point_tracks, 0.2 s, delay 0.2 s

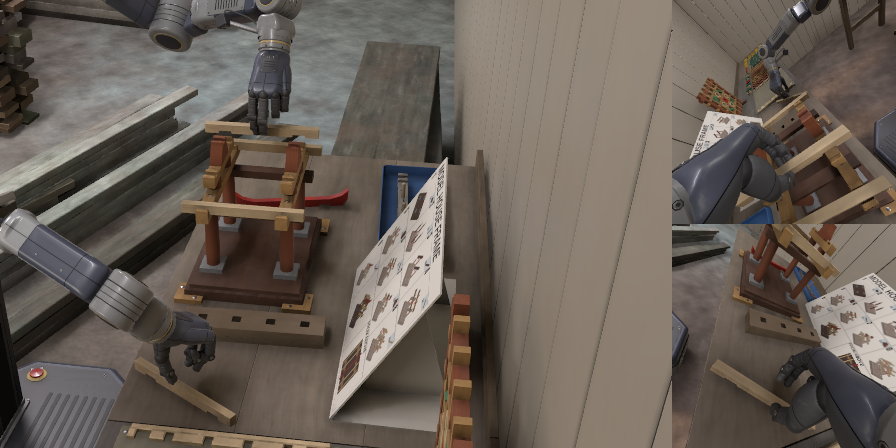R -242 229 1466, -3 85 53, 62 -40 68, 30, tips 15 24 124, 24 69 125, 6 70 126, -10 41 66, -22 39 60. L -140 -186 1749, -3 85 53, 10 -52 85, 9, tips 15 -35 123, 23 -59 125, 6 -59 124, -10 -42 56, -22 -42 51. Base. Camera 1026, 3 -85 -52
0: (177.2, 307.3, 1.402)
1: (170.2, 376.0, 1.449)
2: (193.1, 360.0, 1.482)
3: (0.015, 0.024, 0.124)
4: (0.024, 0.069, 0.125)
5: (0.006, 0.070, 0.126)
6: (-0.010, 0.041, 0.066)
7: (-0.022, 0.039, 0.060)
10: (260.3, 64.9, 1.686)
11: (262.1, 121.3, 1.762)
12: (259.5, 128.0, 1.737)
13: (0.015, -0.035, 0.123)
14: (0.023, -0.059, 0.125)
15: (0.006, -0.059, 0.124)
16: (-0.010, -0.042, 0.056)
17: (-0.022, -0.042, 0.051)
base: (0.000, 0.000, 0.000)

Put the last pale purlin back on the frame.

0: (177.3, 312.3, 1.408)
1: (170.4, 380.7, 1.454)
2: (193.2, 364.7, 1.488)
4: (0.024, 0.068, 0.125)
6: (-0.010, 0.041, 0.065)
7: (-0.021, 0.039, 0.060)
10: (259.9, 69.2, 1.690)
11: (261.4, 126.5, 1.761)
12: (259.6, 131.1, 1.744)
13: (0.015, -0.048, 0.119)
14: (0.022, -0.053, 0.123)
15: (0.005, -0.052, 0.122)
16: (-0.010, -0.043, 0.056)
